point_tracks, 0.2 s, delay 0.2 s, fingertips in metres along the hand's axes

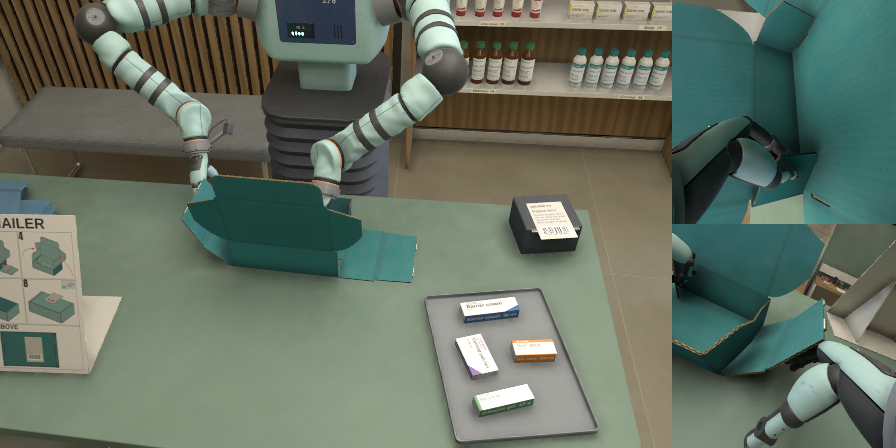R -278 -56 1465, 41 75 52, -28 65 -70, 81, tips 13 -11 103, 18 89 104, 3 90 106. L -34 57 1332, 33 91 26, 80 -42 43, 0, tips 10 -33 104, 17 -42 105, 3 -42 105. Base. Camera 967, -4 -75 -67
0: (189.1, 158.2, 1.402)
1: (225.2, 186.0, 1.500)
2: (207.3, 212.8, 1.429)
3 thumb: (0.013, -0.011, 0.103)
4 index: (0.018, 0.089, 0.104)
5 middle: (0.003, 0.090, 0.106)
10: (299.4, 198.0, 1.300)
11: (322.8, 247.5, 1.336)
12: (315.2, 251.6, 1.327)
13 thumb: (0.010, -0.033, 0.104)
14 index: (0.017, -0.042, 0.105)
15 middle: (0.003, -0.042, 0.105)
base: (0.000, 0.000, 0.000)

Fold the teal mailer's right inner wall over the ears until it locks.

0: (212.6, 151.2, 1.376)
1: (245.3, 183.2, 1.473)
2: (224.9, 208.4, 1.402)
3 thumb: (0.013, -0.010, 0.104)
10: (300.3, 201.7, 1.305)
11: (323.5, 250.7, 1.342)
12: (315.9, 254.8, 1.333)
13 thumb: (0.018, -0.069, 0.082)
14 index: (0.015, -0.019, 0.091)
15 middle: (0.005, -0.029, 0.098)
